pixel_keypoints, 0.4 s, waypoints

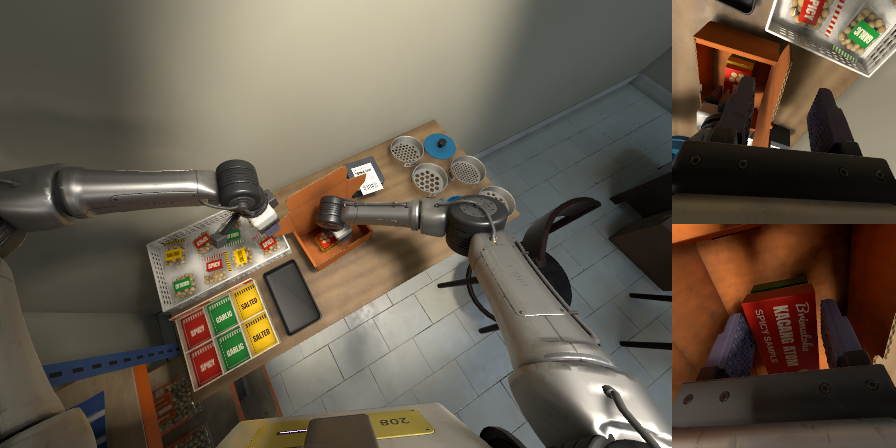R 13 18 784, 14 28 95, 53 79 -31, 62. L -178 -6 592, 0 36 93, -66 -70 28, 50. Base. Head -5 69. Camera 795, 0 -37 -93

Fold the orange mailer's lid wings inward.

R498490489495489493511522489 L413463500 B500500500
